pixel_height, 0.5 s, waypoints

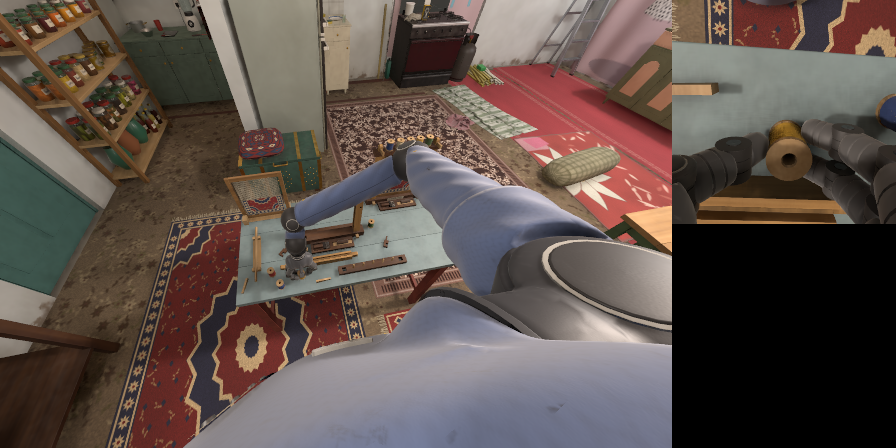R -158 965 426, -4 100 -1, -98 -4 -20, 23, tips 0 -23 177, 15 23 178, -15 22 178. Base. Head -23 53. Camera 998, 0 81 59, 100 0 0

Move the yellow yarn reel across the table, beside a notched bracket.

R302270049500500500485t500505498i500496498m500495498 B500500500 E500500
